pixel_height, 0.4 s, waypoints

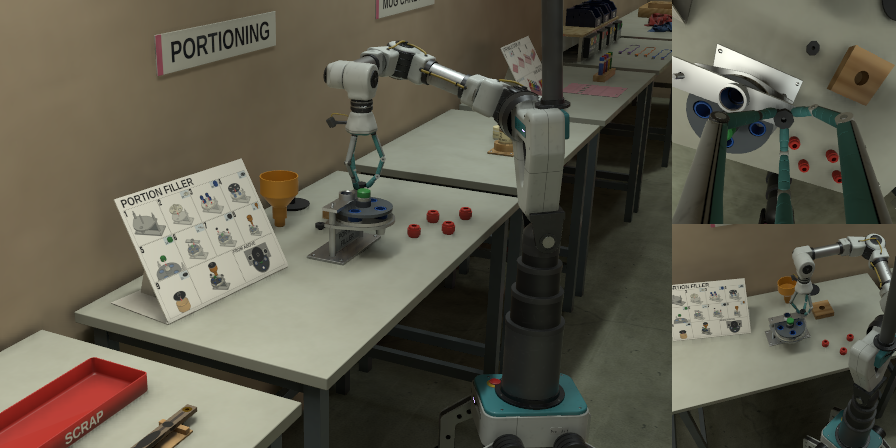R 68 740 2381, 0 100 0, 58 0 82, 25, tips 0 -19 199, 17 9 199, -16 10 198. Base. Camera 900, 0 34 94, 100 0 0

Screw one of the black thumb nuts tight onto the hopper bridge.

R360183159500612500485t500515495i481488492m515487493 B500500500
